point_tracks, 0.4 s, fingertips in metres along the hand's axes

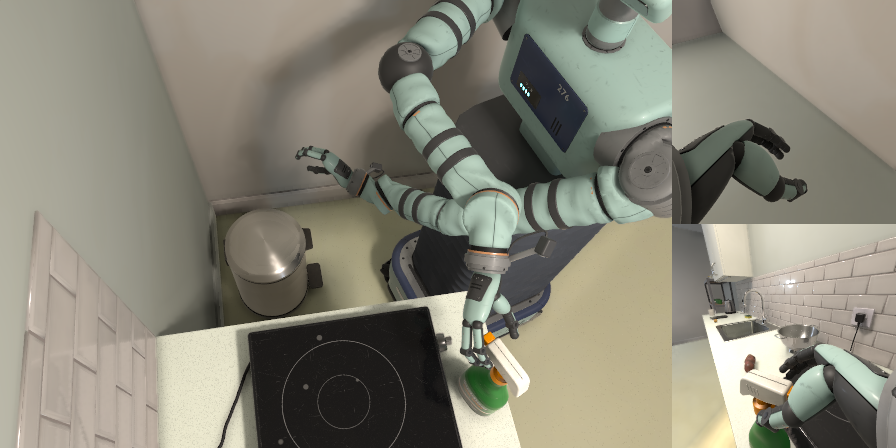R 242 182 860, 44 83 34, -74 55 -39, 54, tips 13 6 105, 18 73 106, 4 73 105. L -69 -147 1359, -84 -9 53, 40 55 73, 39, tips 12 -14 104, 17 -66 105, 4 -65 105. Camera 1976, 2 -45 -89
0: (468.6, 281.5, 0.819)
1: (513.5, 330.0, 0.875)
2: (482.2, 361.9, 0.846)
3 thumb: (0.013, 0.006, 0.105)
4 index: (0.018, 0.073, 0.106)
5 middle: (0.004, 0.073, 0.105)
10: (349.2, 162.1, 1.295)
11: (311.0, 168.1, 1.381)
12: (299.8, 152.2, 1.337)
13 thumb: (0.012, -0.014, 0.104)
14 index: (0.017, -0.066, 0.105)
15 middle: (0.004, -0.065, 0.105)

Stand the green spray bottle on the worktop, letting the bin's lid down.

0: (462.5, 260.5, 0.795)
1: (509.1, 312.1, 0.851)
2: (475.6, 344.3, 0.822)
10: (349.1, 162.1, 1.295)
11: (310.9, 168.2, 1.381)
12: (299.7, 152.3, 1.337)
13 thumb: (0.012, -0.014, 0.105)
14 index: (0.017, -0.065, 0.105)
